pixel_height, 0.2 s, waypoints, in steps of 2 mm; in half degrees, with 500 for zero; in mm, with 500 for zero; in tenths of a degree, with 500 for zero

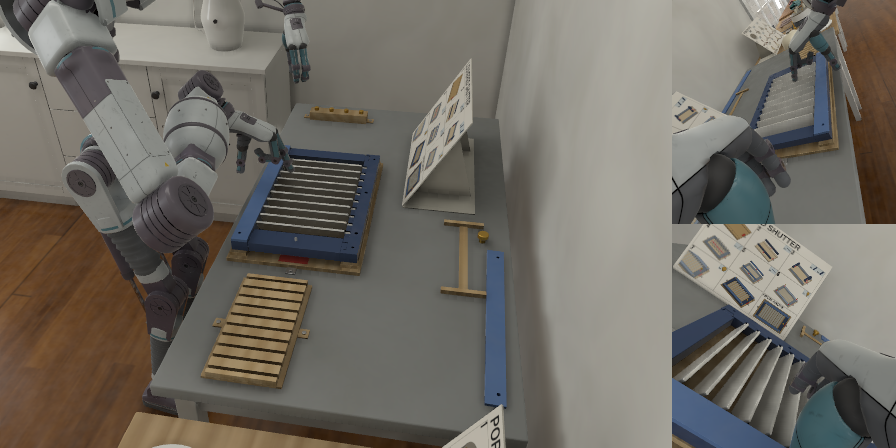R -181 830 1383, 12 99 -2, 98 -12 -16, 80, tips 21 -11 153, 22 126 154, 9 54 93. L -121 744 1805, 1 100 0, -31 0 95, 50, tips 22 -23 153, 29 -93 155, 6 -93 154. Base. Camera 1736, 0 59 81, 100 0 0

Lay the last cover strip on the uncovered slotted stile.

R292177457500499500474t500519501i500483501m500500500 L295071496500500500501t500501500 B500500500
